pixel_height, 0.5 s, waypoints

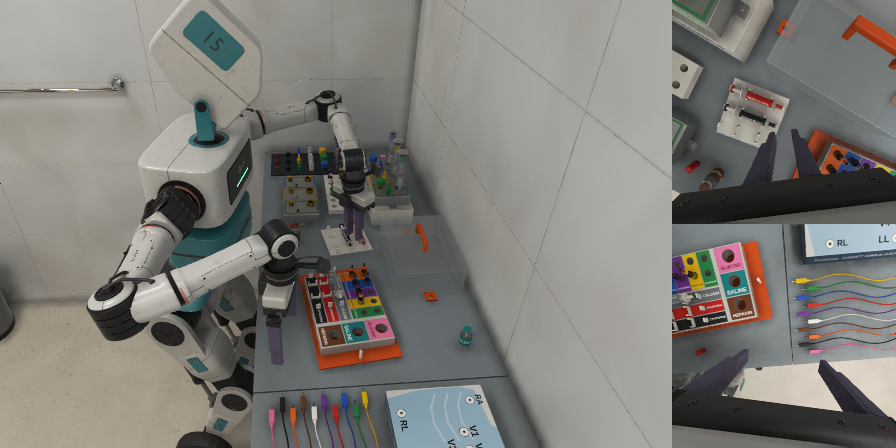R -95 826 750, 0 100 0, -13 0 -99, 128. L 74 906 1233, 5 100 4, 70 -1 -72, 28. Base. Camera 994, 1 58 82, 100 -2 0

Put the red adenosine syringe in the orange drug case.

R284333168 L357226070496423503500
